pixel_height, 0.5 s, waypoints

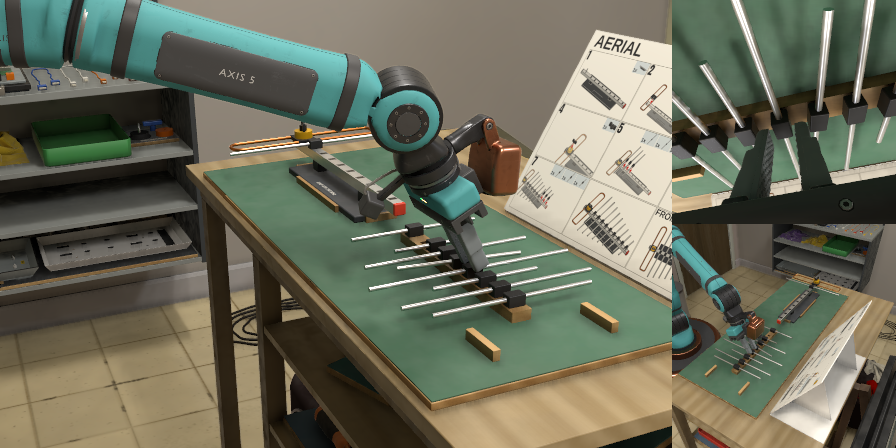R 161 449 1083, 41 90 17, -38 0 92, 21. Base. Camera 502, -1 35 94, 100 3 0

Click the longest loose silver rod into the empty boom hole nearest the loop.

R470262043500499500500 B500500500
